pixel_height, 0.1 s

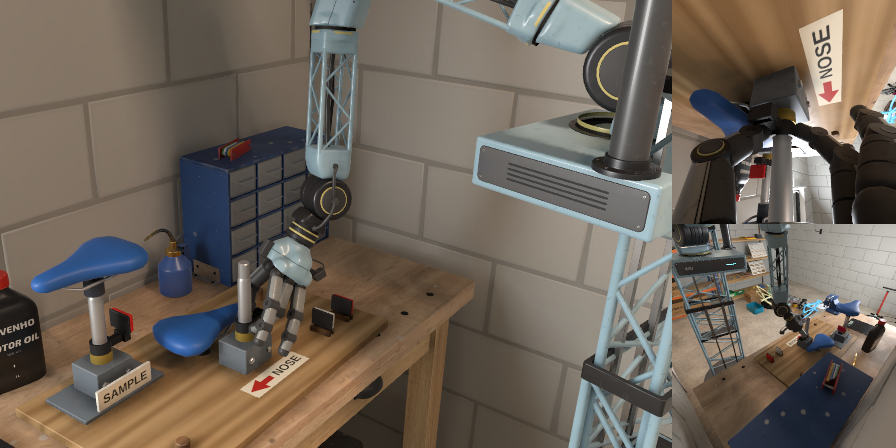R -141 692 1195, -49 81 -32, 53 -2 -85, 26, tips 0 -27 175, 30 95 176, 0 22 176, -30 95 176. Camera 801, 1 38 93, 100 -3 0

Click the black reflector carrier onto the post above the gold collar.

R250318109500500501502t500499500i500500500m500501500r500500500
